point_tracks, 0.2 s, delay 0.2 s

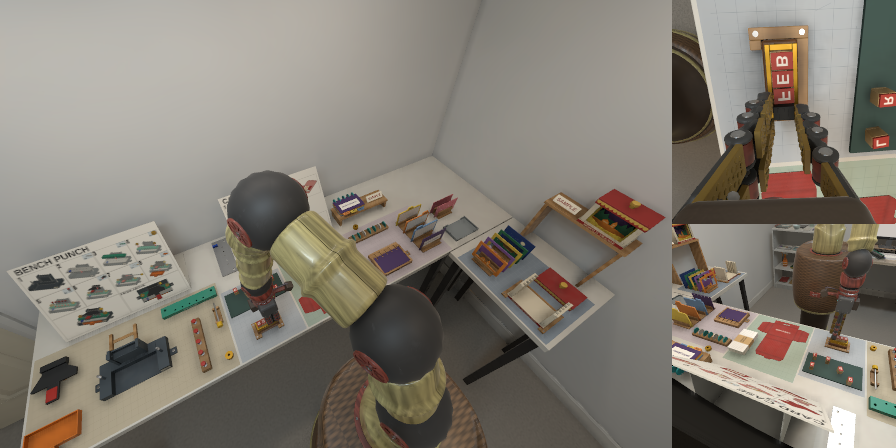R -225 319 958, -4 60 80, -49 -71 50, 19. Camera 1007, 0 -65 -76
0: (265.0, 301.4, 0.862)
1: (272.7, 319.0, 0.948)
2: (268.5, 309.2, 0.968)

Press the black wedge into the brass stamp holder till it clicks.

0: (265.0, 300.8, 0.874)
1: (272.9, 318.9, 0.958)
2: (269.2, 310.3, 0.977)
